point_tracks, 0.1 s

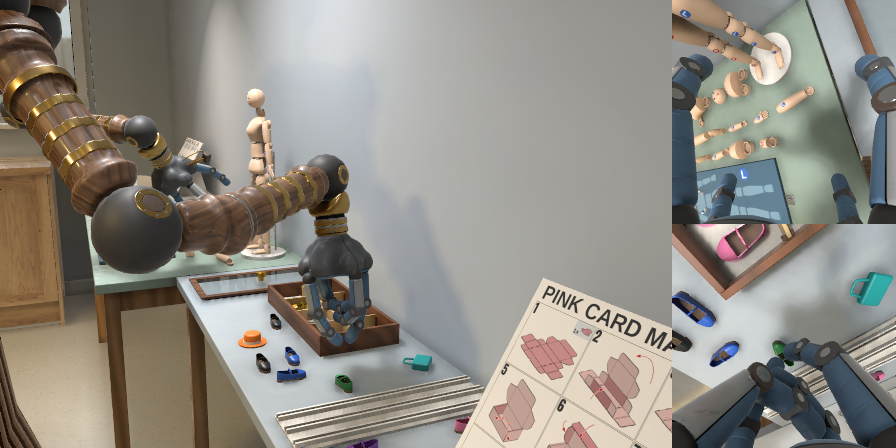R 13 197 1116, 11 99 3, 56 -4 -83, 0, tips 0 35 114, 13 0 179, 0 -8 138, -12 0 179. L -386 -46 1762, 38 66 64, 70 24 -67, 195, tips 0 110 179, 110 0 179, 0 -110 179, -110 0 179. Base. Camera 500, 0 -98 -21
0: (334.8, 266.8, 1.113)
1: (339.1, 332.9, 1.124)
2: (345.4, 334.0, 1.108)
3: (0.000, 0.035, 0.114)
4: (0.013, 0.000, 0.179)
5: (0.000, -0.008, 0.138)
6: (-0.012, 0.000, 0.179)
10: (175.0, 176.4, 1.685)
11: (220.4, 215.6, 1.690)
12: (177.9, 198.3, 1.834)
13: (0.000, 0.110, 0.179)
14: (0.110, 0.000, 0.179)
15: (0.000, -0.110, 0.179)
16: (-0.110, 0.000, 0.179)
base: (0.000, 0.000, 0.000)

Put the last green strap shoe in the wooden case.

0: (338.6, 275.9, 1.079)
1: (343.2, 345.0, 1.083)
2: (348.4, 346.1, 1.065)
3: (0.000, 0.034, 0.121)
4: (0.013, 0.000, 0.180)
5: (0.000, -0.016, 0.128)
10: (175.0, 176.5, 1.685)
11: (220.4, 215.7, 1.690)
12: (177.9, 198.3, 1.834)
